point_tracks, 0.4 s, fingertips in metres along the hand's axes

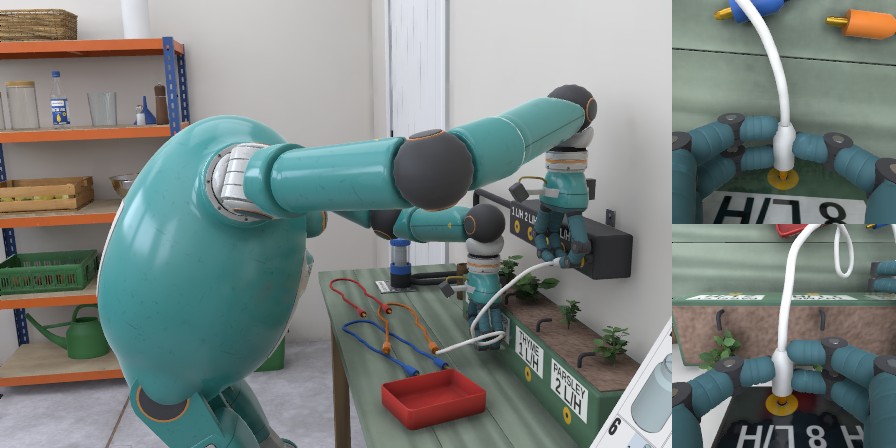R 341 64 965, 2 98 20, -16 -20 97, 7, tips 0 -14 129, 12 10 131, -12 11 130. L 272 229 1186, 2 98 19, -13 -18 97, 8, tips 0 13 129, 12 -11 131, -12 -12 130. Base. Camera 497, -3 -98 -20
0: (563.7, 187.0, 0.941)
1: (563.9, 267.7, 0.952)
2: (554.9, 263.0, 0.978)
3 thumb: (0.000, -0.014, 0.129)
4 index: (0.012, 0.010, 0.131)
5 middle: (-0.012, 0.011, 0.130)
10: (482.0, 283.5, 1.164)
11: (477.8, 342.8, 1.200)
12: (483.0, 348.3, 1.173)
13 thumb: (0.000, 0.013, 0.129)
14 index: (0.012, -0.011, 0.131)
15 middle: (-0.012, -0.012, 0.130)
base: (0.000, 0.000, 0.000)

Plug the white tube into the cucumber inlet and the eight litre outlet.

0: (567.3, 186.8, 0.941)
1: (566.5, 266.8, 0.955)
2: (559.8, 263.3, 0.975)
3 thumb: (0.000, 0.001, 0.121)
4 index: (0.012, -0.002, 0.124)
5 middle: (-0.012, -0.001, 0.124)
10: (484.4, 283.6, 1.164)
11: (480.9, 343.6, 1.196)
12: (484.7, 347.6, 1.177)
13 thumb: (0.000, 0.002, 0.122)
14 index: (0.012, -0.001, 0.126)
15 middle: (-0.012, -0.002, 0.125)
